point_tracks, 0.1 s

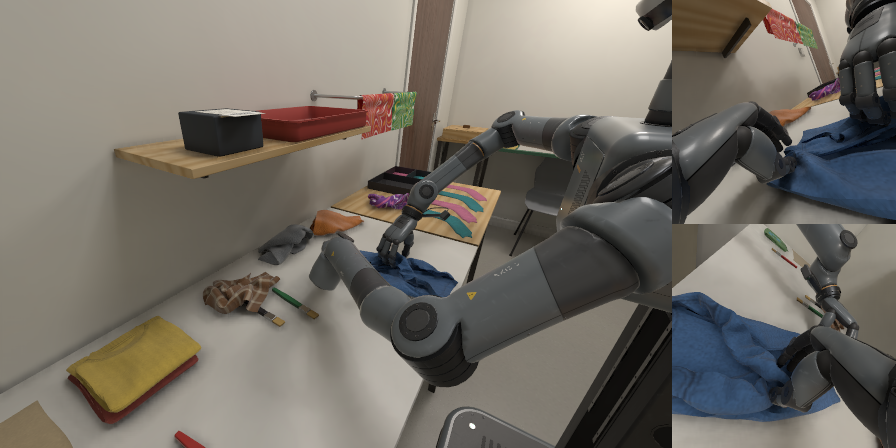R 191 110 930, -2 90 44, -81 24 -54, 36, tips 17 21 124, 26 73 125, 6 73 124, -15 73 121. L 22 112 927, 21 47 86, 13 86 -50, 16, tips 17 -31 123, 25 -64 124, 6 -63 125, -14 -63 121. Base. Camera 1317, 2 -90 -43
0: (400.7, 223.8, 0.878)
1: (402.5, 255.8, 0.945)
2: (390.0, 261.3, 0.915)
3: (0.017, 0.021, 0.124)
4: (0.026, 0.073, 0.125)
5: (0.006, 0.073, 0.124)
6: (-0.015, 0.073, 0.121)
10: (333.9, 243.2, 0.824)
11: (343.0, 264.5, 0.918)
12: (341.3, 253.8, 0.936)
13: (0.017, -0.031, 0.123)
14: (0.025, -0.064, 0.124)
15: (0.006, -0.063, 0.125)
16: (-0.014, -0.063, 0.121)
base: (0.000, 0.000, 0.000)

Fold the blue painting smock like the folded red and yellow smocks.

0: (400.8, 222.6, 0.877)
1: (402.6, 254.7, 0.944)
2: (390.1, 260.3, 0.914)
10: (333.2, 242.8, 0.826)
11: (341.9, 264.2, 0.920)
12: (340.2, 253.6, 0.938)
13: (0.016, -0.031, 0.123)
14: (0.025, -0.063, 0.124)
15: (0.006, -0.063, 0.124)
16: (-0.014, -0.062, 0.120)
